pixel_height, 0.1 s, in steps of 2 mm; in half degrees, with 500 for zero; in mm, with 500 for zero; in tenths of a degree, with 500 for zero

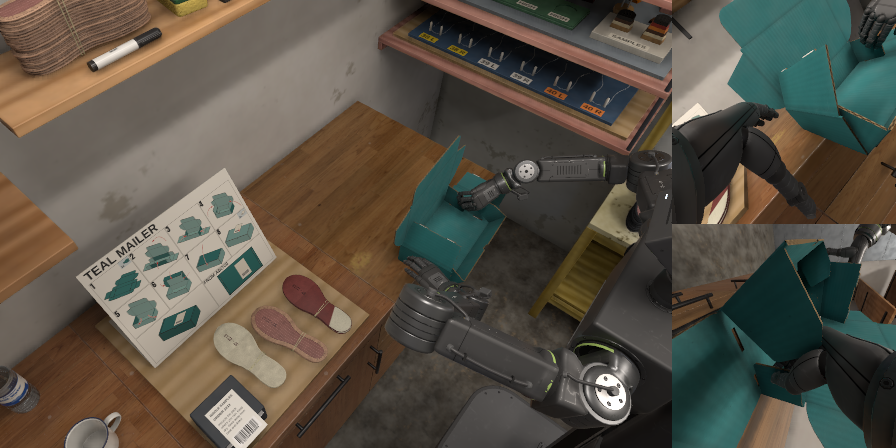R 391 1130 952, -56 71 43, -61 0 -79, 0, tips 14 31 104, 19 41 104, 4 41 104, -11 40 101, -23 41 92. L 242 1095 659, -13 93 35, 48 37 -80, 81, tips 11 24 97, 17 -102 97, 3 -110 99, -13 -107 94, -24 -88 86. Base. Camera 2082, 1 79 61, 100 -1 0

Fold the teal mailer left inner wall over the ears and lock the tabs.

R462202473499500500500t506521491i498489494m500497498r501496498l500500500 L421294492500520500500t500501500i502498499m500500501r500501500l500500500 B500500500
